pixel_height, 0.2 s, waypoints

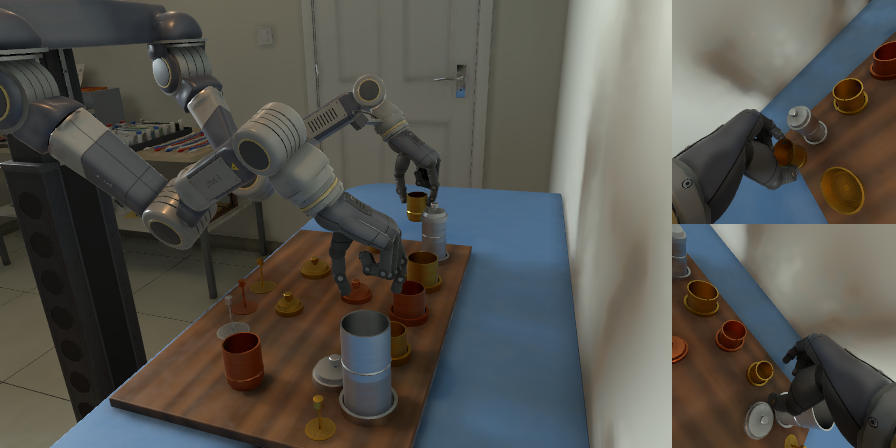R 31 323 603, 1 100 0, 100 -1 -1, 34, tips 15 13 124, 15 81 126, 7 43 74, -10 40 65, -22 40 58. L 152 333 982, 0 100 0, -86 0 51, 24, tips 15 -18 124, 15 -72 126, 7 -44 68, -10 -41 61, -21 -41 55. Base. Camera 458, -2 36 93, 100 5 0

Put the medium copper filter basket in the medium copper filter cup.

R336287137500500500501t500499500i500500500m500500500r500500500l500500500 L417177174500500500485t500495499i500506499m500500500r500500500l500500500 B500500500
